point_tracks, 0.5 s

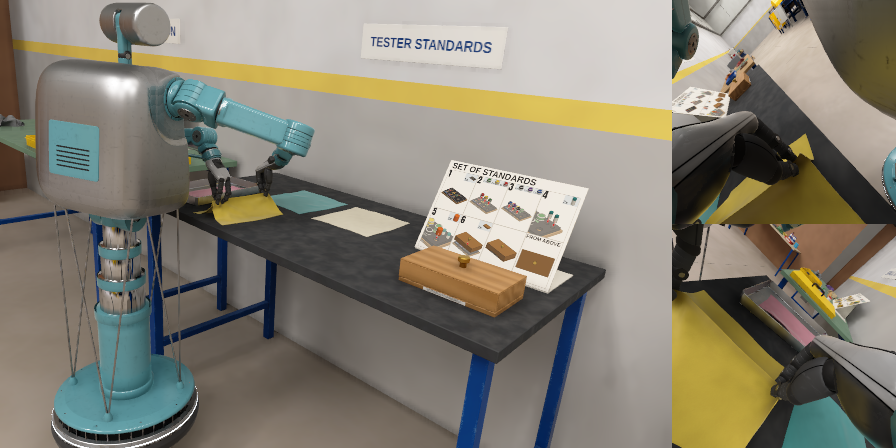R -258 -114 1911, -7 95 30, -74 -25 62, 0, tips 16 41 125, 17 54 125, 2 47 125. L -391 -79 1765, -7 95 30, -74 -25 62, 0, tips 15 -37 125, 22 -49 125, 2 -48 126. Base. Camera 548, 8 -95 -30
0: (264.8, 158.7, 1.875)
1: (265.5, 192.1, 1.904)
2: (261.8, 190.9, 1.917)
3: (0.016, 0.041, 0.125)
4: (0.017, 0.054, 0.125)
5: (0.002, 0.047, 0.125)
10: (218.0, 163.8, 1.729)
11: (216.0, 198.6, 1.771)
12: (219.7, 200.0, 1.759)
13: (0.015, -0.037, 0.125)
14: (0.022, -0.049, 0.125)
15: (0.002, -0.048, 0.126)
base: (0.000, 0.000, 0.000)

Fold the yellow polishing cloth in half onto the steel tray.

0: (265.5, 146.1, 1.862)
1: (266.1, 180.0, 1.892)
2: (262.4, 178.8, 1.904)
3: (0.018, 0.068, 0.112)
4: (0.019, 0.038, 0.118)
5: (0.005, 0.040, 0.120)
10: (218.0, 150.4, 1.717)
11: (215.9, 185.8, 1.758)
12: (219.6, 187.1, 1.746)
13: (0.018, -0.066, 0.112)
14: (0.019, -0.031, 0.116)
15: (0.005, -0.039, 0.121)
